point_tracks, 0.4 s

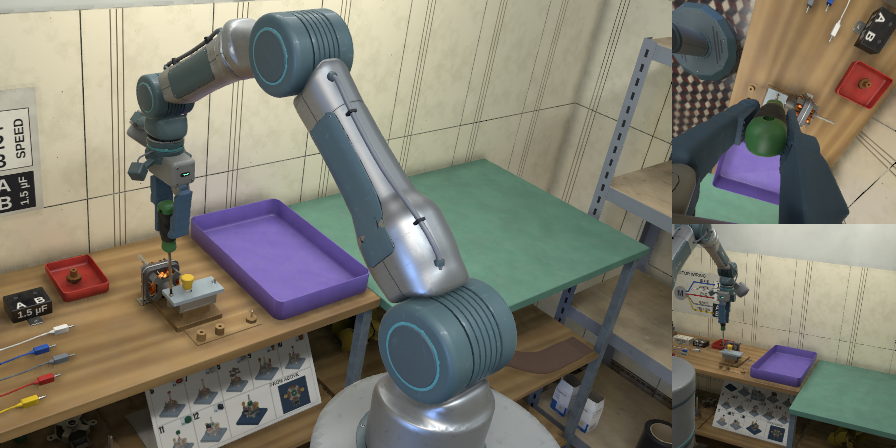R -312 0 1398, -11 87 47, -69 -41 60, 31. Camera 930, 12 -87 -48
0: (164.5, 163.1, 1.341)
1: (172.2, 228.8, 1.382)
2: (156.6, 217.2, 1.413)

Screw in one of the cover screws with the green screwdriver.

0: (169.0, 164.1, 1.347)
1: (168.6, 226.2, 1.396)
2: (168.0, 220.7, 1.413)
